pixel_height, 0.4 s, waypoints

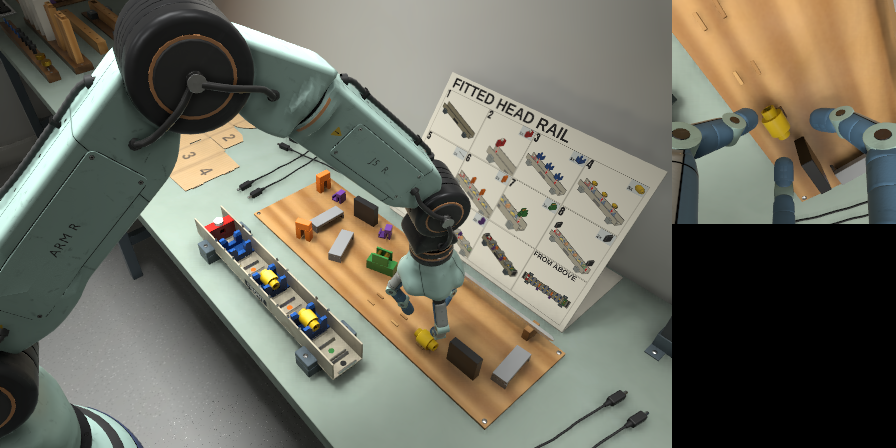R 133 683 539, 9 99 7, 94 -6 -33, 49, tips 0 -33 147, 28 16 146, -28 16 147. Base. Camera 752, -1 67 74, 100 2 0

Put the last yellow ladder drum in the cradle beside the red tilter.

R433319051501504498501t500500500i500500500m500500500 B500500500
